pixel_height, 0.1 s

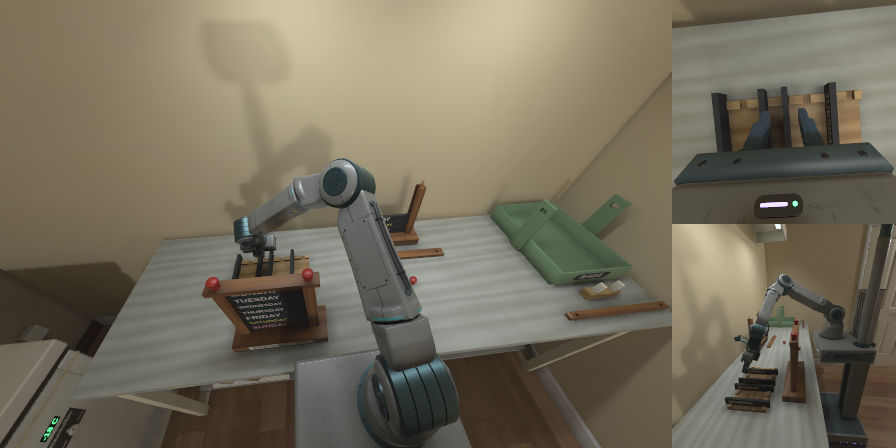R -271 682 538, -5 92 40, 99 0 11, 37. Base. Camera 799, 0 71 71, 100 0 0

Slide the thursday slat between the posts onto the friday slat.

R267256080 B500500500
